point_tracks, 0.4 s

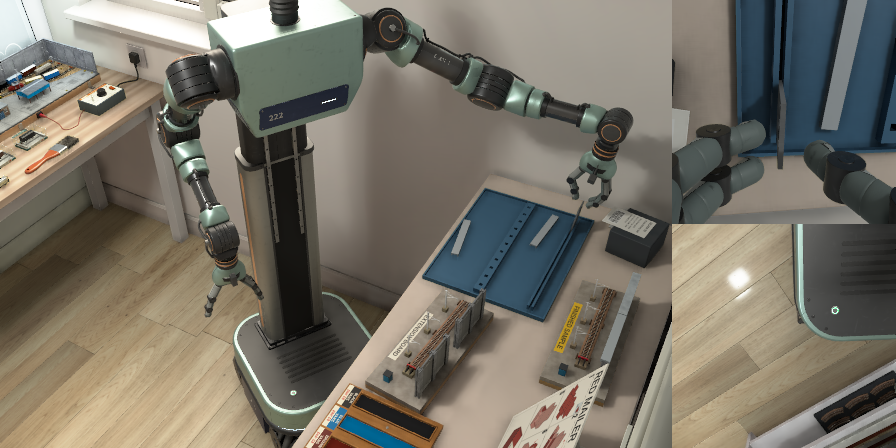R -278 214 2060, 3 77 64, 88 -32 34, 126, tips 0 -75 146, 12 74 147, -12 74 147. L 649 -69 1981, -9 71 70, -86 -42 31, 22, tips 0 20 146, 12 -19 146, -12 -19 146. Base. Camera 2139, -4 -77 -64
0: (227.3, 269.4, 1.983)
1: (207.6, 311.1, 2.035)
2: (257.5, 292.0, 2.085)
3: (0.000, -0.075, 0.146)
4: (0.012, 0.074, 0.147)
5: (-0.012, 0.074, 0.147)
10: (598.5, 161.5, 1.898)
11: (575.4, 193.6, 1.988)
12: (590.7, 200.1, 1.975)
13: (0.000, 0.020, 0.146)
14: (0.012, -0.019, 0.146)
15: (-0.012, -0.019, 0.146)
base: (0.000, 0.000, 0.000)

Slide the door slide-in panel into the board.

0: (227.4, 269.3, 1.983)
1: (207.6, 311.1, 2.035)
2: (257.6, 292.0, 2.085)
10: (595.9, 170.3, 1.915)
11: (573.0, 201.4, 2.005)
12: (587.9, 207.9, 1.993)
13: (0.000, 0.020, 0.145)
14: (0.012, -0.019, 0.147)
